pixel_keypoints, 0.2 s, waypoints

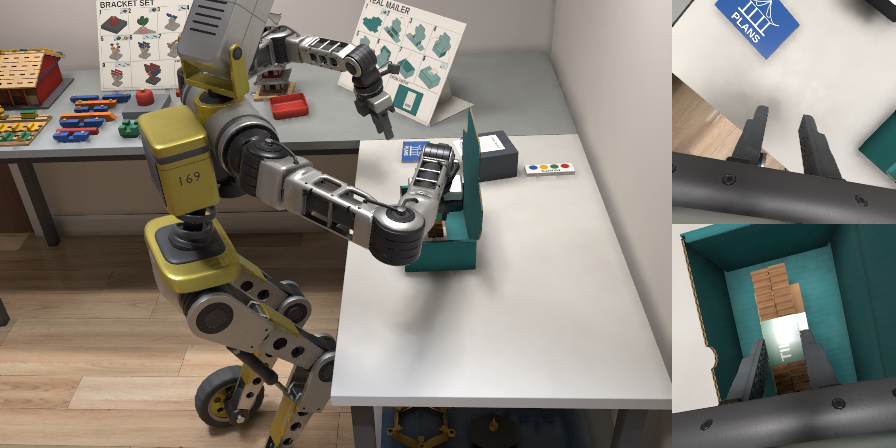R 217 -20 1639, 9 51 86, 100 -4 -7, 33. L 122 -233 1851, 31 71 63, 44 48 -76, 32. Base. Camera 1017, -8 -81 -58

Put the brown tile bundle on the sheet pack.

R598456510586500509606498509 L534302500 B500500500
